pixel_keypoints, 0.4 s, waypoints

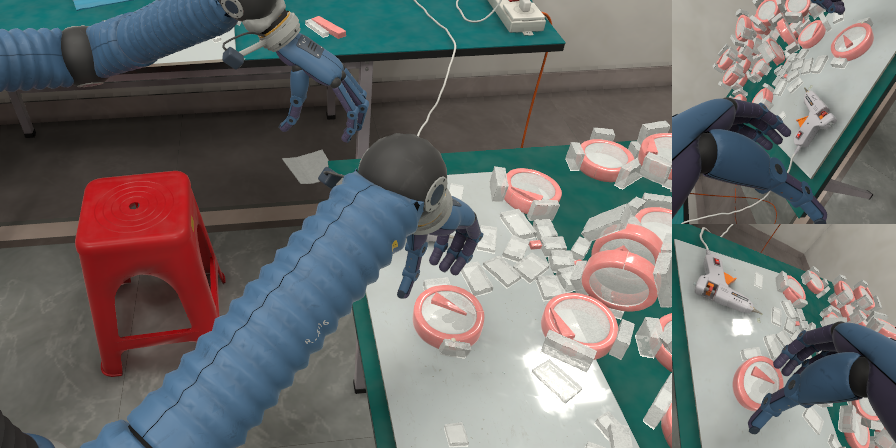R 112 64 814, -5 76 65, 69 -45 57, 60, tips 15 4 143, 23 79 142, 6 79 142, -11 79 137. L -33 -155 1013, 0 73 69, -98 -14 14, 89, tips 15 11 141, 23 -93 142, 6 -93 142, -11 -94 138. Camera 742, 1 -73 -69

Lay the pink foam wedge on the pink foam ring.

R565465435530605438574555444t500500500i500500500m500500500r500501500 L478256500446349501514362500t500500500i500501500m500499500r500500500
